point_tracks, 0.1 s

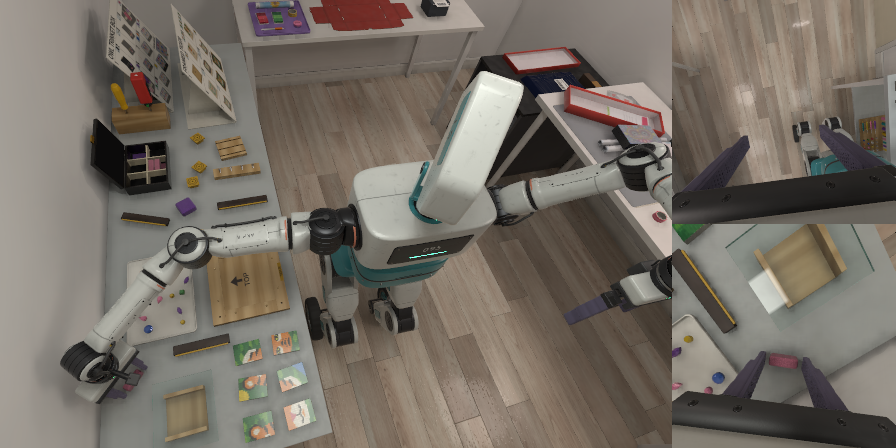R -536 409 962, -10 51 85, -43 75 -50, 66. L 555 184 773, -10 51 85, -97 14 -20, 128. Base. Camera 1121, 10 -51 -85
0: (111.5, 371.2, 0.860)
1: (142.0, 363.6, 0.984)
2: (118.7, 395.0, 0.941)
10: (645.1, 290.0, 0.671)
11: (568.8, 317.1, 0.758)
12: (626.6, 303.8, 0.788)
base: (0.000, 0.000, 0.000)

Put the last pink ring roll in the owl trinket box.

0: (112.5, 371.1, 0.865)
1: (142.6, 363.7, 0.989)
2: (119.3, 394.9, 0.946)
10: (645.1, 289.8, 0.671)
11: (568.8, 317.0, 0.758)
12: (626.6, 303.6, 0.788)
